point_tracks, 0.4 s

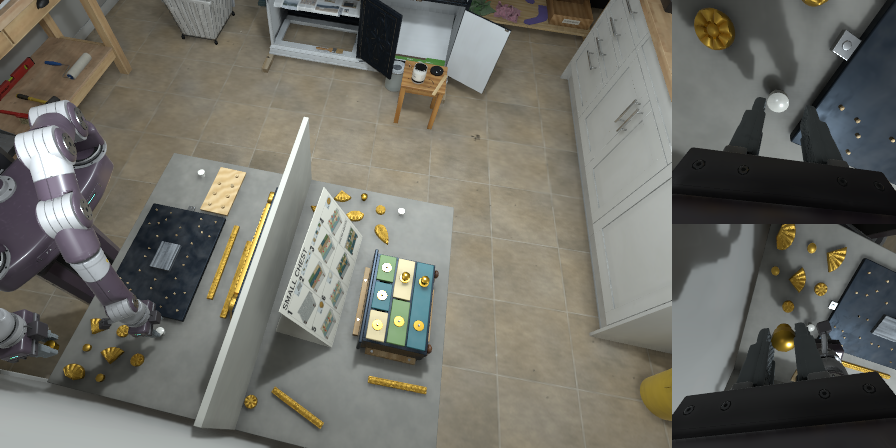R -678 287 888, -2 50 87, -32 -82 47, 26. L -564 320 1174, -3 48 88, -10 -88 47, 41. Base. Camera 1255, 3 -49 -87
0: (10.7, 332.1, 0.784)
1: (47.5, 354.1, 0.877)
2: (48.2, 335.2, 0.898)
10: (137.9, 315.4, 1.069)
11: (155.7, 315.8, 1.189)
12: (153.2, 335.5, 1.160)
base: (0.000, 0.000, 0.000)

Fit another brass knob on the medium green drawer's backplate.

0: (11.8, 332.2, 0.784)
1: (48.6, 348.8, 0.883)
2: (48.8, 340.5, 0.893)
10: (137.6, 318.1, 1.070)
11: (155.2, 318.6, 1.189)
12: (152.6, 338.3, 1.160)
